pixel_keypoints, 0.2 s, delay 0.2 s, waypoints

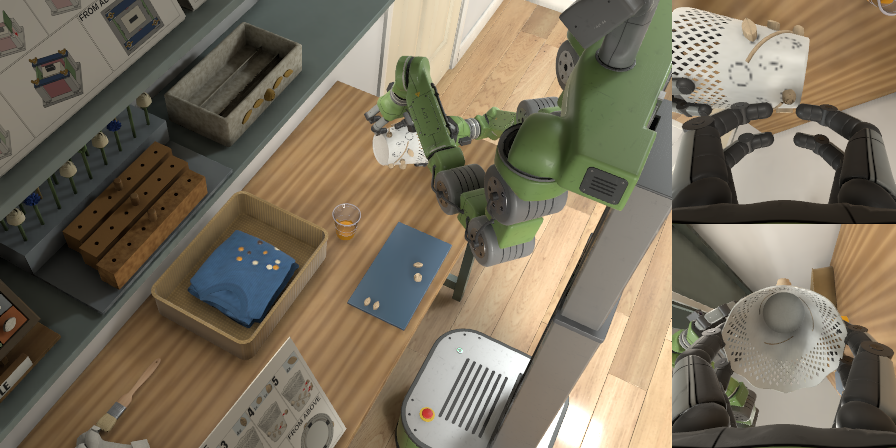R 227 -226 2028, -89 23 -40, -11 73 67, 112, tips 18 -65 147, 18 64 147, -18 64 147, -18 -62 147. L 132 -259 1951, -17 34 93, -90 33 -29, 22, tips 18 19 131, 18 -19 131, -18 -19 131, -18 19 131. Base. Camera 1606, 3 -62 -78

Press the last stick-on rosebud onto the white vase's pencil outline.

R619362500587348502578400498t500526503i502458501m502456501r502537501 L560321504540359503558350504t500500500i500499500m500500499r500500500 B500500500
